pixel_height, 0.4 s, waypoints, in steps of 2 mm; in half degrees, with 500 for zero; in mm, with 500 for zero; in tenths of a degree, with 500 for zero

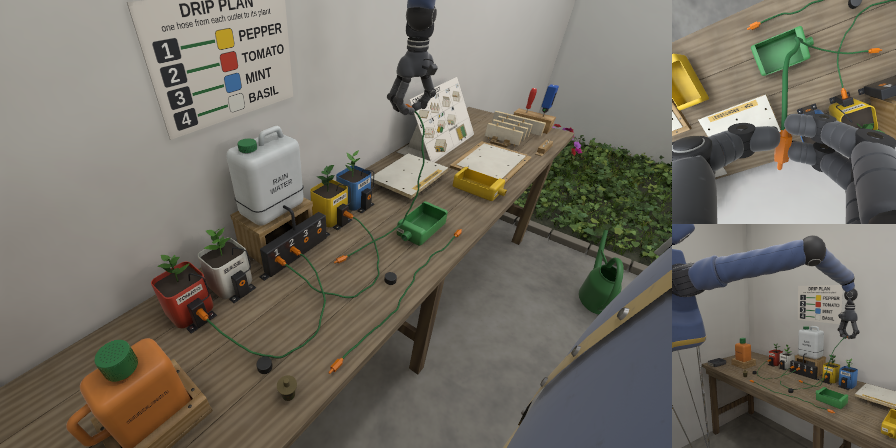R 225 427 1111, 0 100 0, -91 0 -41, 5, tips 0 -15 157, 15 10 160, -15 14 160. Base. Camera 1566, -1 61 79, 100 2 0

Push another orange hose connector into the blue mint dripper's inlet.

R394153498499473501495t500520487i500482489m500481489 B500500500
